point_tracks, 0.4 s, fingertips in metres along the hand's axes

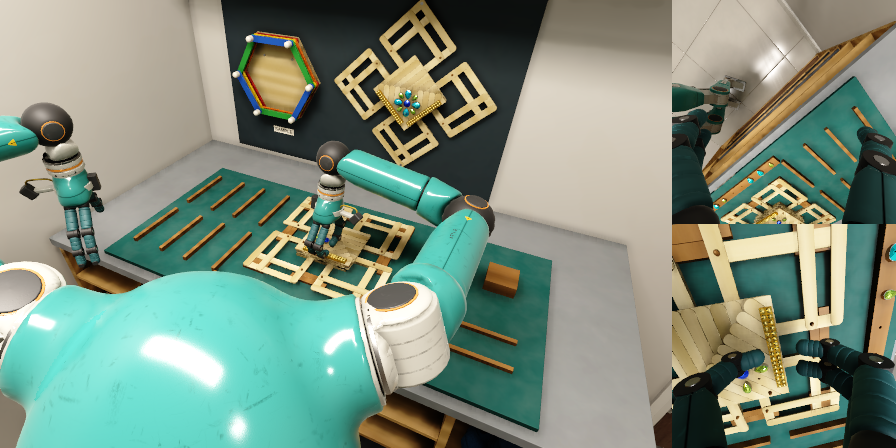R -24 62 980, -8 85 52, -52 41 -75, 31, tips 0 -29 135, 12 20 131, -12 20 130. L -488 19 830, -2 79 61, -31 -59 75, 126, tips 0 88 138, 12 -86 139, -12 -87 139. Base. Camera 1507, 2 -80 -60
0: (328.7, 205.0, 0.917)
1: (330.7, 244.1, 0.999)
2: (319.2, 253.9, 0.960)
3 thumb: (0.000, -0.029, 0.135)
4 index: (0.012, 0.020, 0.131)
5 middle: (-0.012, 0.020, 0.130)
10: (72.0, 181.9, 0.756)
11: (98.2, 211.9, 0.884)
12: (88.8, 255.9, 0.775)
13 thumb: (0.000, 0.088, 0.138)
14 index: (0.012, -0.086, 0.139)
15 middle: (-0.012, -0.087, 0.139)
base: (0.000, 0.000, 0.000)

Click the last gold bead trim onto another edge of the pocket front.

0: (370.2, 205.4, 0.913)
1: (368.6, 246.7, 0.988)
2: (352.6, 249.7, 0.969)
3 thumb: (0.000, -0.022, 0.130)
10: (72.0, 182.2, 0.756)
11: (98.2, 212.2, 0.884)
12: (88.9, 256.2, 0.775)
